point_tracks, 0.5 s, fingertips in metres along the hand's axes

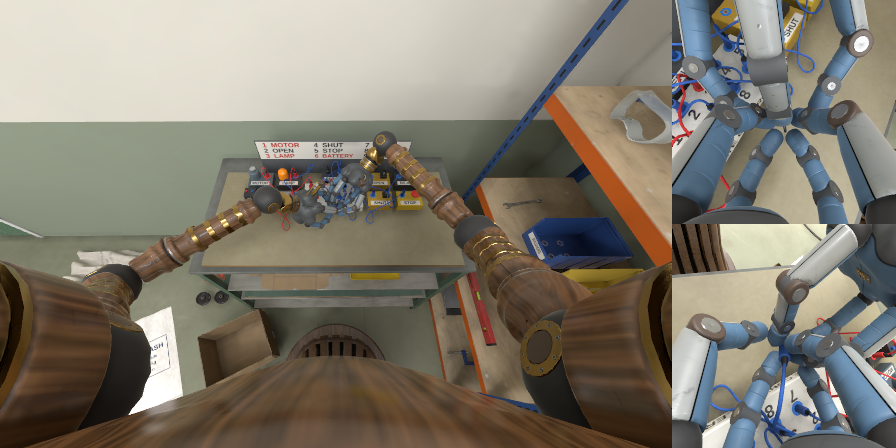R 0 -70 919, -59 73 35, -55 -68 49, 58, tips 0 -38 179, 14 0 179, 0 39 179, -14 0 180. L -25 -49 923, 62 8 78, 78 9 -62, 15, tips 0 21 178, 21 -3 178, 1 -13 173, -14 2 174. Base. Head 0 60. Camera 920, 0 -50 -87
0: (354.4, 179.9, 0.877)
1: (340.7, 211.3, 0.900)
2: (329.6, 198.3, 0.938)
3 thumb: (0.000, -0.038, 0.179)
4 index: (0.014, 0.000, 0.179)
5 middle: (0.000, 0.039, 0.179)
6 ring: (-0.014, 0.000, 0.180)
10: (306.4, 206.2, 0.829)
11: (332.1, 210.5, 0.912)
12: (325.1, 210.0, 0.934)
13 thumb: (0.000, 0.021, 0.178)
14 index: (0.021, -0.003, 0.178)
15 middle: (0.001, -0.013, 0.173)
16 ring: (-0.014, 0.002, 0.174)
base: (0.000, 0.000, 0.000)
head: (-0.001, 1.047)

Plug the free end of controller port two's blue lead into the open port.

3 thumb: (0.000, -0.039, 0.179)
4 index: (0.000, 0.000, 0.171)
6 ring: (0.002, 0.000, 0.172)
10: (306.4, 206.5, 0.829)
11: (333.8, 210.9, 0.907)
12: (323.4, 210.1, 0.939)
13 thumb: (0.000, 0.026, 0.179)
14 index: (0.027, 0.000, 0.179)
15 middle: (0.000, -0.026, 0.178)
16 ring: (-0.026, 0.000, 0.179)
head: (0.001, 1.048)
